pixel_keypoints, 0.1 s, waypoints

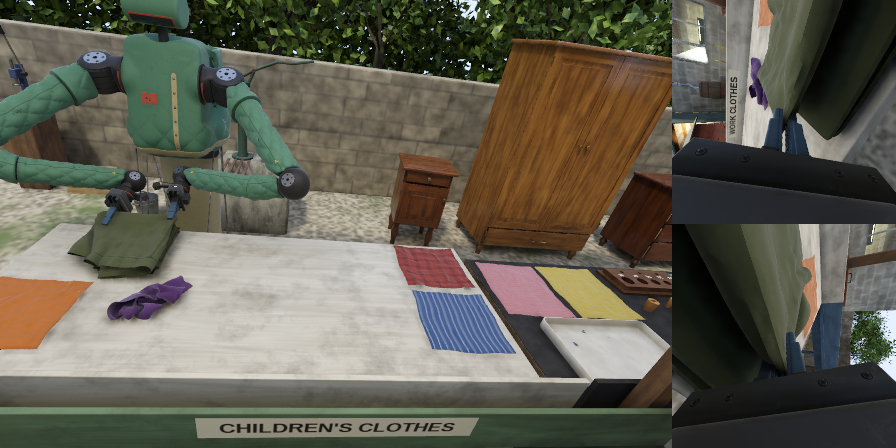R -827 -2 1234, -13 81 -58, 15 -56 -81, 8. L -620 -23 1286, 2 82 -57, -15 56 81, 6. Base. Camera 1565, 12 -87 -48

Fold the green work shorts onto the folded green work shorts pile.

R290463515275502510273497517 L345456515338496518336487511 B500499500
